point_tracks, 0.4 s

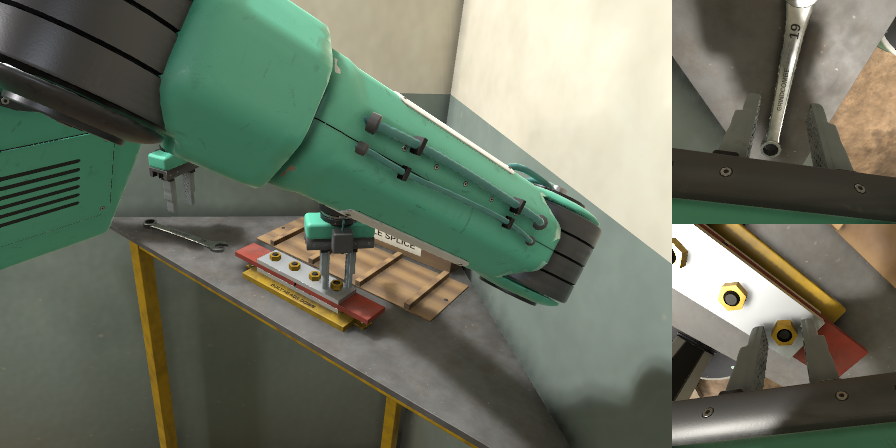R 1 97 897, -4 90 44, 99 -3 15, 29. L -330 -45 1106, -5 89 45, -46 38 -80, 40. Base. Camera 1403, 4 -89 -45
0: (338.7, 216.6, 0.844)
1: (321.5, 279.9, 0.893)
2: (349.7, 278.6, 0.901)
10: (175.0, 147.7, 1.053)
11: (170.1, 206.7, 1.082)
12: (189.9, 196.9, 1.131)
base: (0.000, 0.000, 0.000)

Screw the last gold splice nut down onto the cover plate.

0: (338.6, 216.5, 0.845)
1: (328.7, 285.9, 0.878)
2: (341.9, 272.7, 0.917)
